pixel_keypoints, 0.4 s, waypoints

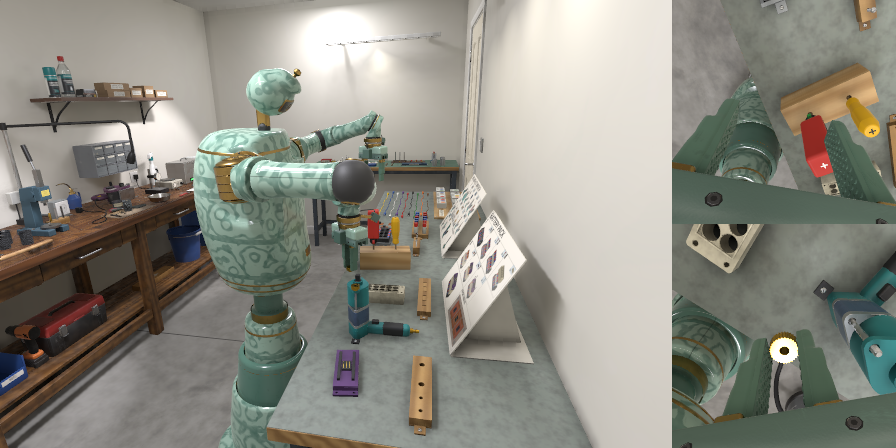R 42 119 1152, 4 96 29, 59 21 -78, 21. L 148 -186 1562, 4 96 29, 71 17 -68, 68. Base. Camera 613, -4 -95 -29

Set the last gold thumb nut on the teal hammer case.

R520490447518551440524553457 L536383500 B500500500
